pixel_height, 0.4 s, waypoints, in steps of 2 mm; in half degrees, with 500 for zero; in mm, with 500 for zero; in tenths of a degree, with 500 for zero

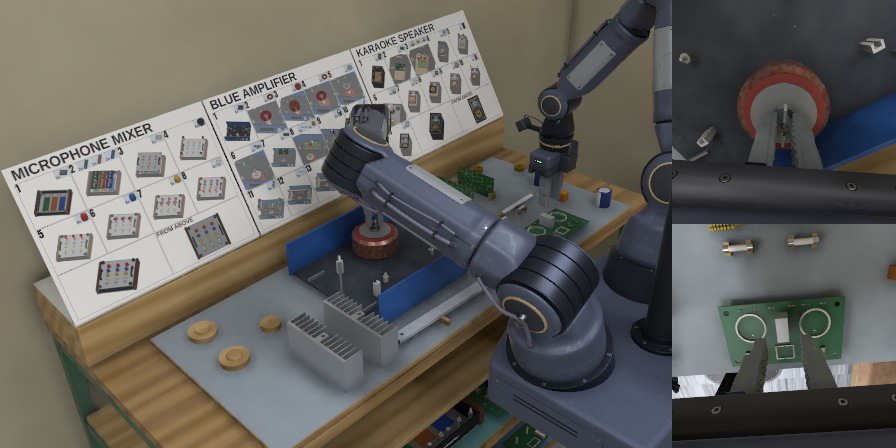R 414 793 1385, 0 100 0, 74 0 67, 31. L 31 791 1326, 0 100 0, -99 0 -11, 13. Base. Camera 1730, -3 51 86, 100 6 0

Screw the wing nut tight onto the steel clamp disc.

R549196469 L373218470500500500531 B500500500
